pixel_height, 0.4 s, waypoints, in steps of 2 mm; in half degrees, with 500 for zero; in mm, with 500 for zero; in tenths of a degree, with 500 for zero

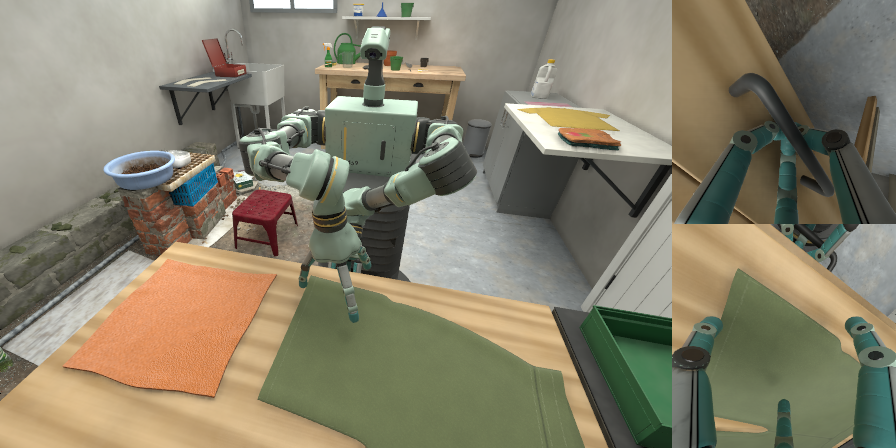R 13 454 441, 13 99 -4, 96 -14 -24, 142, tips 0 -82 147, 71 41 147, -71 41 147. L 18 611 569, -16 76 -63, 18 65 74, 0, tips 0 12 147, 5 4 144, -5 4 143. Base. Camera 1358, 0 57 82, 100 -1 0

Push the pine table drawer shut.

R340284452 L339296373500500500542t500468478i466513468m534513468 B500500500
